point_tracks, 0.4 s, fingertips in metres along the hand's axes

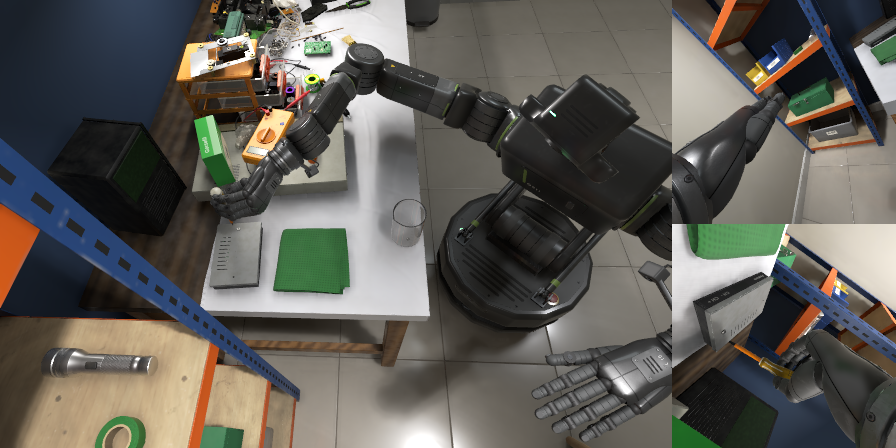R -235 -47 783, -96 14 22, 5 92 -38, 14, tips 15 32 124, 21 60 126, 4 61 125, -12 60 121, -27 58 110. L 362 249 581, -32 61 72, 87 -11 48, 30, tips 56 -104 75, 27 -144 97, 5 -154 101, -18 -145 98, -39 -121 88. Camera 1530, -7 -51 -86
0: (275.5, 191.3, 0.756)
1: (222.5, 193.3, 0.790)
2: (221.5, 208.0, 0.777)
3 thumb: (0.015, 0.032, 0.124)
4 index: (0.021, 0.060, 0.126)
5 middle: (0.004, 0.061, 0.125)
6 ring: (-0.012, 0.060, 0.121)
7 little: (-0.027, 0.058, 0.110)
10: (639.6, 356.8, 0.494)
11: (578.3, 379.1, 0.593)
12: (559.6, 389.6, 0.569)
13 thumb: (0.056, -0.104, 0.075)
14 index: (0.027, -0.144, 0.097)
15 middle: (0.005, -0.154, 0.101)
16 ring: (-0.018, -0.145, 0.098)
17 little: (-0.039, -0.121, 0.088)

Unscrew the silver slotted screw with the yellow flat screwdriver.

0: (275.9, 191.9, 0.756)
1: (224.7, 198.5, 0.793)
2: (224.1, 207.1, 0.786)
3 thumb: (0.015, 0.073, 0.101)
4 index: (0.019, 0.032, 0.112)
5 middle: (0.004, 0.048, 0.119)
6 ring: (-0.011, 0.053, 0.118)
10: (639.6, 356.9, 0.494)
11: (578.3, 379.2, 0.593)
12: (559.6, 389.6, 0.569)
13 thumb: (0.055, -0.103, 0.074)
15 middle: (0.005, -0.155, 0.100)
17 little: (-0.040, -0.123, 0.085)
